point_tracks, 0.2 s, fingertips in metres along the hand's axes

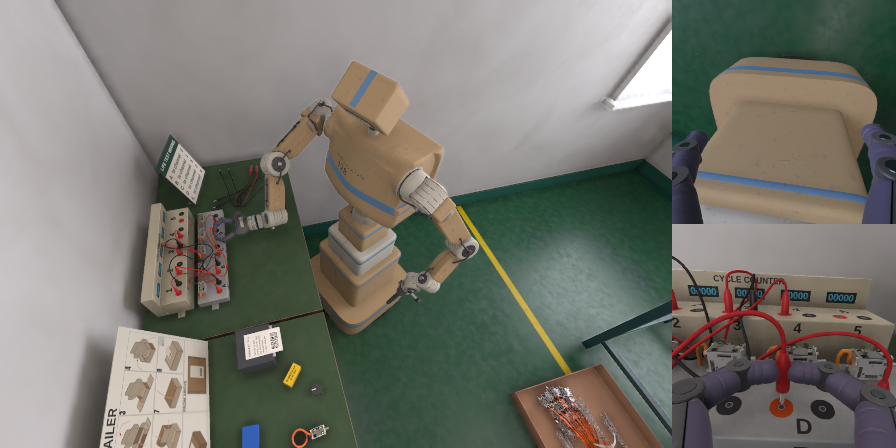R -495 33 1243, -96 23 -14, -27 -77 57, 4, tips 0 -11 129, 0 10 130. L 305 328 1505, -7 37 93, -74 61 -30, 126, tips 0 75 146, 0 -74 147. Base. Camera 1890, 2 -61 -80
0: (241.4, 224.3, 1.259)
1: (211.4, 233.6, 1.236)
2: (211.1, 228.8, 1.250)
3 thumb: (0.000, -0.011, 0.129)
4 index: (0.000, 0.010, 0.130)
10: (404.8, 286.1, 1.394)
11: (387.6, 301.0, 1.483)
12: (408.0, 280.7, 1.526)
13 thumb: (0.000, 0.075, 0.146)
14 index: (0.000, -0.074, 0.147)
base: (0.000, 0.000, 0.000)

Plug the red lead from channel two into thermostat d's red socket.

0: (241.3, 224.2, 1.259)
1: (211.3, 233.2, 1.237)
2: (211.1, 229.2, 1.248)
3 thumb: (0.000, 0.003, 0.120)
4 index: (0.000, -0.012, 0.115)
10: (404.7, 286.2, 1.394)
11: (387.6, 301.0, 1.483)
12: (408.0, 280.7, 1.526)
